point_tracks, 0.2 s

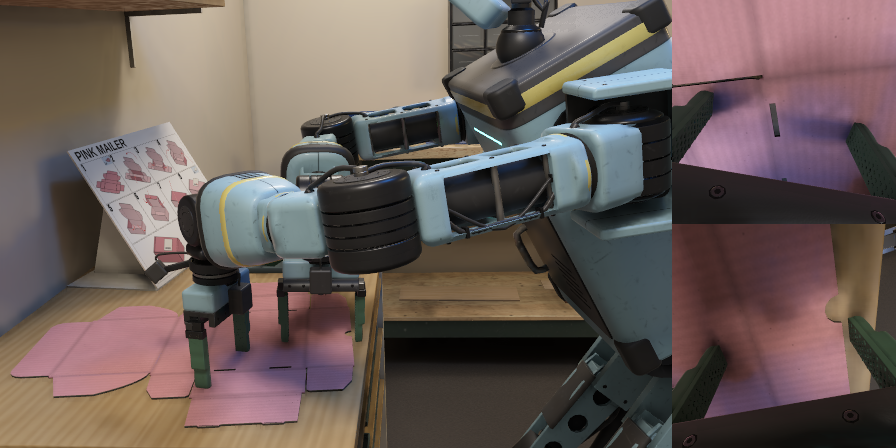R -22 165 1126, 0 97 25, 100 -1 0, 100. L -158 192 1045, 4 97 25, 32 -25 91, 110. Base. Camera 457, -4 -97 -25
0: (320.0, 255.8, 1.096)
1: (281.2, 331.5, 1.126)
2: (360.4, 331.1, 1.126)
10: (215.6, 278.3, 1.014)
11: (242.7, 340.7, 1.104)
12: (200.1, 379.4, 0.986)
base: (0.000, 0.000, 0.000)

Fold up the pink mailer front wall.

0: (319.4, 258.1, 1.096)
1: (280.0, 333.3, 1.127)
2: (359.1, 333.6, 1.127)
10: (215.9, 283.1, 1.016)
11: (243.1, 345.0, 1.105)
12: (200.5, 384.2, 0.987)
